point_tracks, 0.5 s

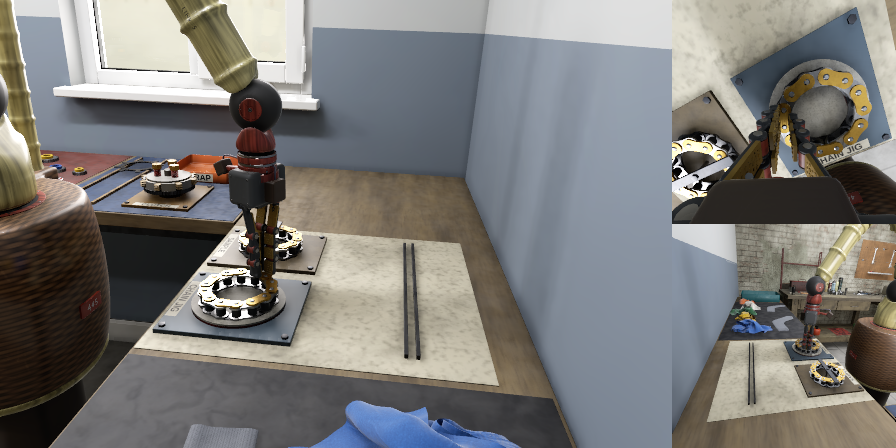R -135 72 896, -3 93 37, -52 30 -80, 11. Base. Camera 1261, 4 -93 -37
0: (257.4, 199.5, 0.851)
1: (264.6, 260.3, 0.908)
2: (253.3, 266.7, 0.883)
base: (0.000, 0.000, 0.000)

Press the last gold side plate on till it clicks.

0: (256.6, 206.2, 0.856)
1: (263.5, 266.4, 0.913)
2: (252.3, 272.8, 0.888)
